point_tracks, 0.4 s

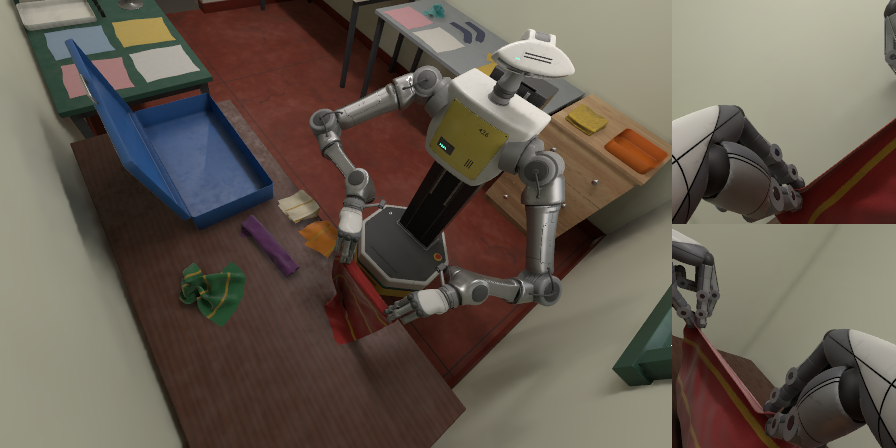R 28 103 900, -24 89 39, -10 37 -92, 0, tips 17 40 135, 27 54 136, 8 54 136, -11 47 61. L 152 249 831, -75 53 39, 56 20 80, 0, tips 17 -43 136, 27 -54 136, 6 -52 136, -11 -46 60. Base. Camera 1776, 14 -53 -84
0: (354.9, 221.5, 0.853)
1: (344.6, 255.8, 0.909)
2: (344.1, 259.0, 0.890)
3: (0.017, 0.040, 0.135)
4: (0.027, 0.054, 0.136)
5: (0.008, 0.054, 0.136)
6: (-0.011, 0.047, 0.061)
10: (428.0, 294.2, 0.785)
11: (391.6, 313.3, 0.839)
12: (388.6, 313.6, 0.823)
13: (0.017, -0.043, 0.136)
14: (0.027, -0.054, 0.136)
15: (0.006, -0.052, 0.136)
16: (-0.011, -0.046, 0.060)
base: (0.000, 0.000, 0.000)

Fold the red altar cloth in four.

0: (351.3, 221.4, 0.810)
1: (340.0, 257.9, 0.863)
2: (339.4, 261.2, 0.844)
3: (0.019, 0.058, 0.129)
4: (0.024, 0.045, 0.133)
5: (0.006, 0.045, 0.132)
6: (-0.011, 0.046, 0.060)
10: (428.2, 300.0, 0.732)
11: (390.3, 320.2, 0.790)
12: (386.9, 320.8, 0.774)
13: (0.019, -0.058, 0.130)
14: (0.024, -0.046, 0.132)
15: (0.006, -0.046, 0.133)
